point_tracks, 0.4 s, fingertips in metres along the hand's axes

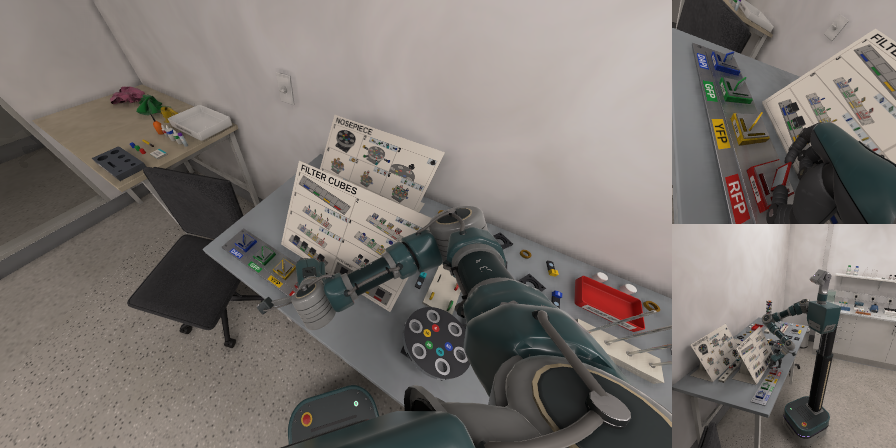R -88 169 680, -6 49 87, -17 -87 47, 16, tips 17 25 106, 17 68 108, 6 45 63, -10 43 56, -22 41 51. Base. Head -14 51. Camera 679, 0 -63 -78
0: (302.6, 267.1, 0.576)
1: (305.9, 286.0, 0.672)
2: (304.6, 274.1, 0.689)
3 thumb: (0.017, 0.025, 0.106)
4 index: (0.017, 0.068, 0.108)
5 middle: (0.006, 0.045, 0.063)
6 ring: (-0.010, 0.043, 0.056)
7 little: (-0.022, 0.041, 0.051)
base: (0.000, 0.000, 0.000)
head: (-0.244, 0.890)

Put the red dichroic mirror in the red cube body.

0: (302.4, 264.5, 0.582)
1: (305.8, 284.3, 0.676)
2: (305.1, 277.6, 0.687)
3 thumb: (0.016, 0.030, 0.104)
4 index: (0.018, 0.060, 0.105)
5 middle: (0.006, 0.045, 0.062)
7 little: (-0.021, 0.041, 0.052)
